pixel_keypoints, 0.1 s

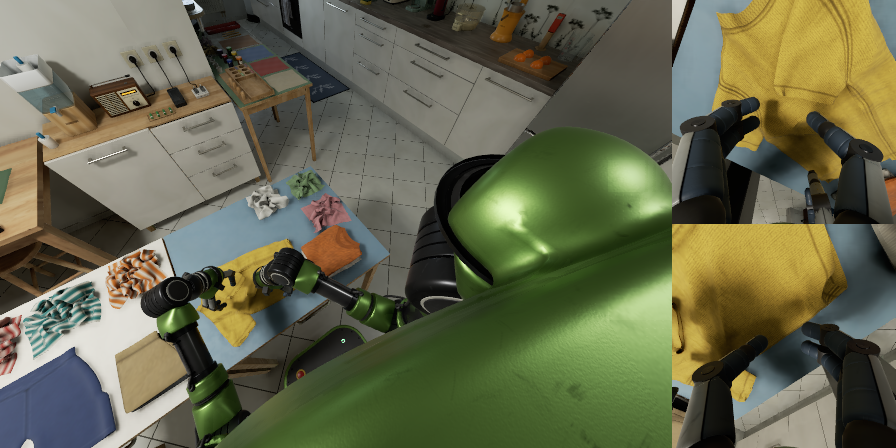R -196 222 755, -1 53 85, 100 7 -3, 37, tips 0 -27 145, 12 27 146, -12 26 146. L -360 227 738, 1 52 85, 34 -80 49, 51, tips 0 34 145, 12 -35 147, -12 -35 147. Base. Camera 1637, 0 -53 -85

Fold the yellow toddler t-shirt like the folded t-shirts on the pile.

R441574507442590507456593505t500502500i500497500m500498500 L372611456395610461386640463t500496499i500503500m500503500 B500500500
